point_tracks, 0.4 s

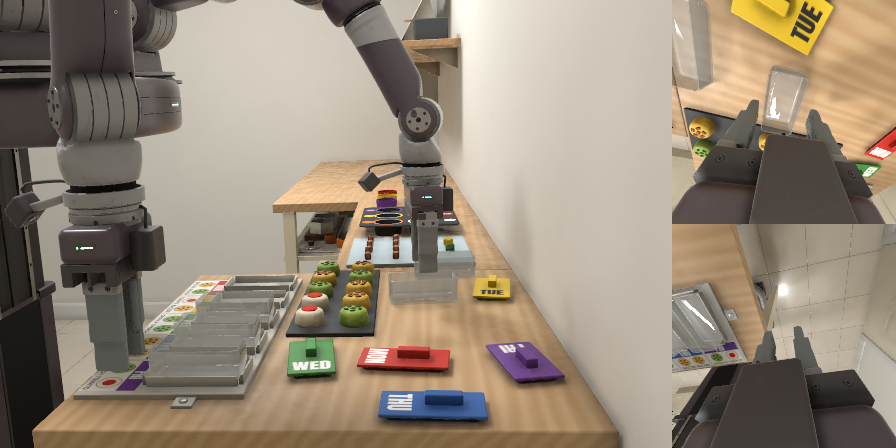R -200 117 632, 4 98 19, -9 19 -98, 28. L 142 56 1095, 5 98 18, 2 18 -98, 69. Base. Camera 330, -4 -98 -18
0: (106.5, 221.6, 0.610)
1: (129.5, 339.1, 0.656)
2: (108.9, 358.3, 0.608)
10: (421.5, 183.9, 1.073)
11: (427.5, 264.6, 1.051)
12: (419.5, 251.7, 1.139)
base: (0.000, 0.000, 0.000)

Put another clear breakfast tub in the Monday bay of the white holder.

0: (106.5, 221.5, 0.610)
1: (129.6, 339.0, 0.656)
2: (109.0, 358.2, 0.608)
10: (419.6, 193.8, 1.078)
11: (425.0, 274.3, 1.056)
12: (418.1, 260.6, 1.144)
